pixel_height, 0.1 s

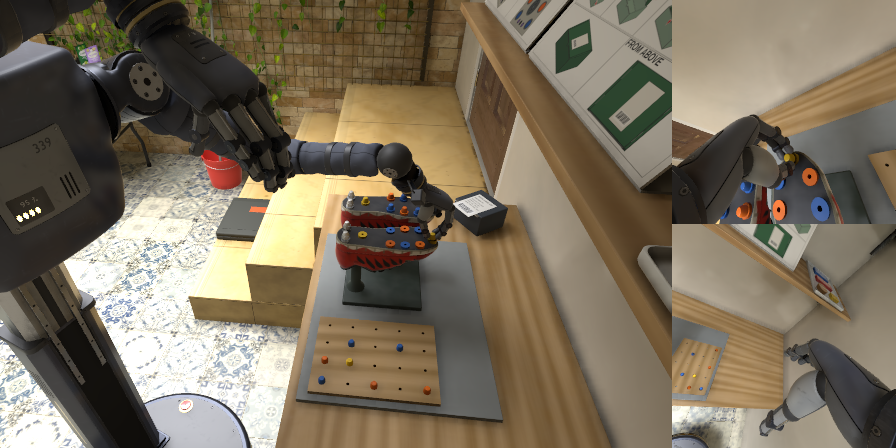R -106 230 415, 0 100 0, 89 0 -45, 96, tips 15 -12 123, 21 106 124, 4 106 125, -13 107 122, -28 104 102. L 227 630 780, 0 100 0, -98 0 -18, 8, tips 15 -35 124, 24 -59 125, 7 -56 125, -10 -42 57, -22 -41 52. Base. Camera 843, 0 61 79, 100 0 0

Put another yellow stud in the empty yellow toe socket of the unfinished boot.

R238157613 L431232212500500500492t500497499i499502499m500502499r500500500l500500500 B500500500
